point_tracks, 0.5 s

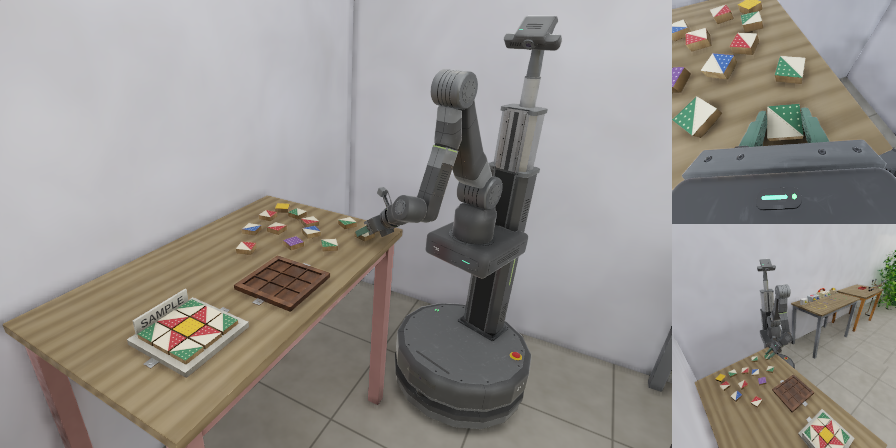R 100 21 1442, -52 30 80, 75 -28 60, 49. Base. Camera 666, 1 -90 -43
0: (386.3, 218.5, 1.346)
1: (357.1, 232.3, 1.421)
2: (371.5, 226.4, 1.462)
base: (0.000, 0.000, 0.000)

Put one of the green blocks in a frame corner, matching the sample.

0: (386.2, 213.4, 1.337)
1: (357.8, 227.2, 1.415)
2: (370.0, 222.2, 1.450)
